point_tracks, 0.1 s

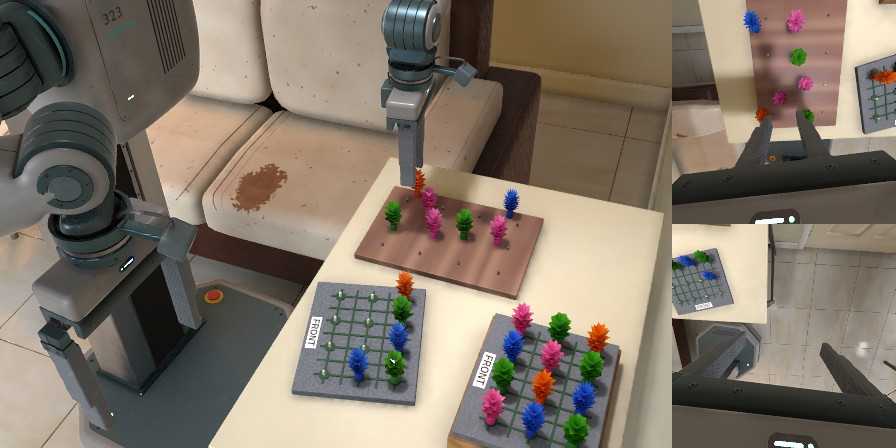R -192 141 759, 7 74 66, -48 61 -63, 128. L 125 -90 1236, 7 75 66, -31 64 -70, 42. Base. Camera 867, -7 -75 -66
0: (114.3, 279.8, 0.680)
1: (189.8, 312.2, 0.806)
2: (95.5, 418.1, 0.713)
10: (410.7, 106.3, 1.157)
11: (406.3, 179.5, 1.215)
12: (415.3, 157.5, 1.258)
base: (0.000, 0.000, 0.000)

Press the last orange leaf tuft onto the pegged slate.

0: (114.4, 280.3, 0.680)
1: (189.7, 312.5, 0.806)
2: (95.5, 418.5, 0.713)
10: (415.0, 98.5, 1.191)
11: (410.4, 169.8, 1.250)
12: (419.4, 148.5, 1.292)
